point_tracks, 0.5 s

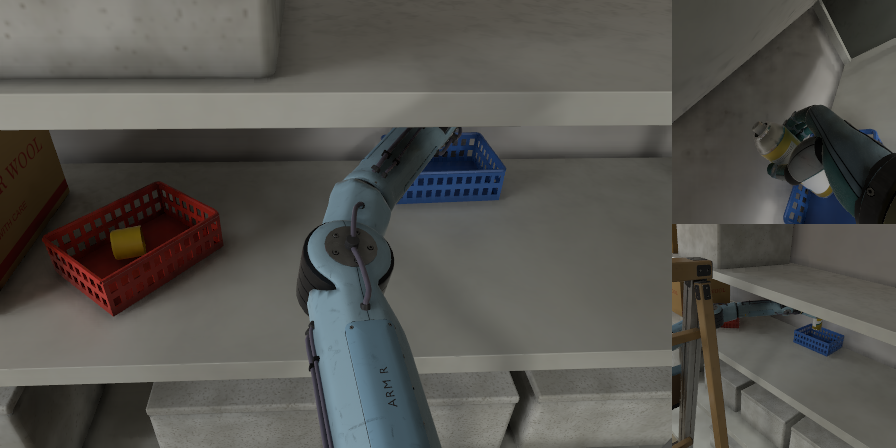R 220 -286 1055, -24 -41 88, 97 -14 20, 50, tips 15 14 124, 21 78 125, 4 79 126, -13 79 121, -27 74 109. Camera 617, 1 -81 -59
0: (468.4, 95.8, 0.949)
1: (425.5, 86.4, 1.048)
2: (456.7, 83.4, 1.062)
3: (0.015, 0.014, 0.124)
4: (0.021, 0.078, 0.125)
5: (0.004, 0.079, 0.126)
6: (-0.013, 0.079, 0.121)
7: (-0.027, 0.074, 0.109)

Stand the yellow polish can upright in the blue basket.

0: (463.3, 126.8, 0.981)
1: (425.6, 113.8, 1.081)
2: (449.6, 110.5, 1.091)
3: (0.017, 0.045, 0.117)
4: (0.021, 0.061, 0.122)
5: (0.004, 0.067, 0.123)
6: (-0.013, 0.075, 0.121)
7: (-0.027, 0.073, 0.109)
